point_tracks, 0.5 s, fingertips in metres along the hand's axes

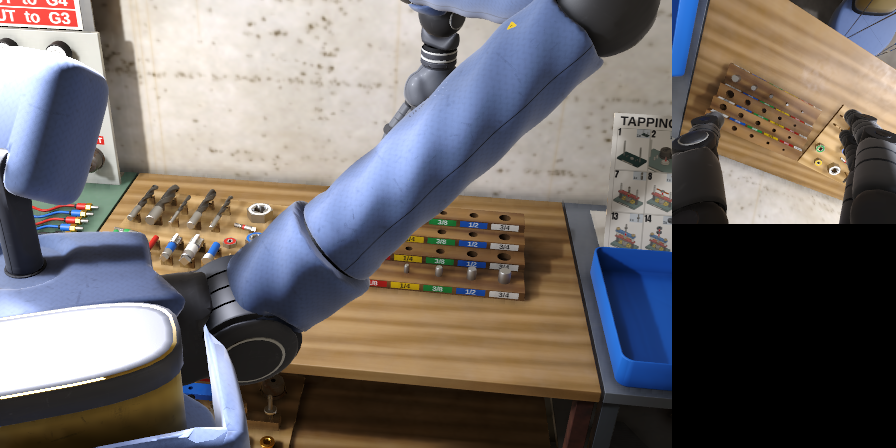R 169 -117 1467, -1 85 53, -96 14 -24, 152, tips 0 -92 177, 15 90 178, -15 90 178. Base. Camera 967, 1 -85 -53
0: (434.7, 94.7, 1.404)
1: (474.3, 151.9, 1.487)
2: (384.0, 163.2, 1.446)
3 thumb: (0.000, -0.092, 0.177)
4 index: (0.015, 0.090, 0.178)
5 middle: (-0.015, 0.090, 0.178)
base: (0.000, 0.000, 0.000)

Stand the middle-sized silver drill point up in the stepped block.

0: (436.5, 95.0, 1.404)
1: (475.8, 152.3, 1.488)
2: (385.5, 163.4, 1.447)
base: (0.002, 0.019, 0.025)
